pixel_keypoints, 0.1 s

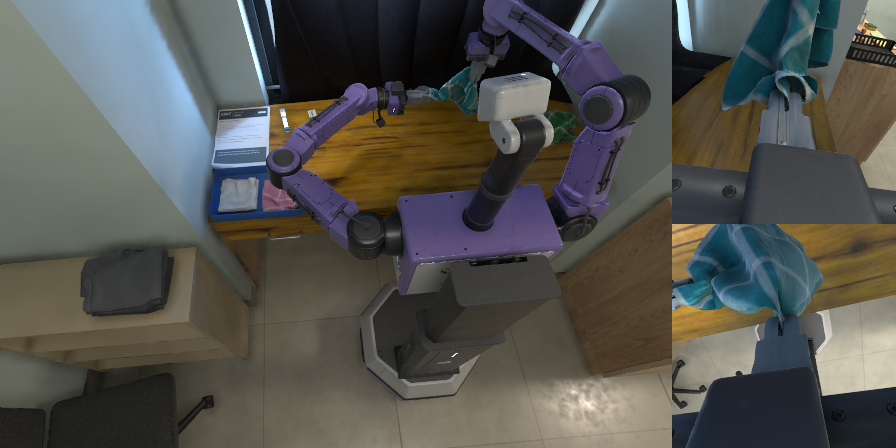R 389 -418 1079, 2 39 92, 100 -3 -1, 3. L 276 -389 1185, 100 -6 7, 8 88 -47, 2. Base. Camera 1179, -4 -47 -88

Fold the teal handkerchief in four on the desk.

R655230511634282510644280512 L545299471582308490581303486 B500500500
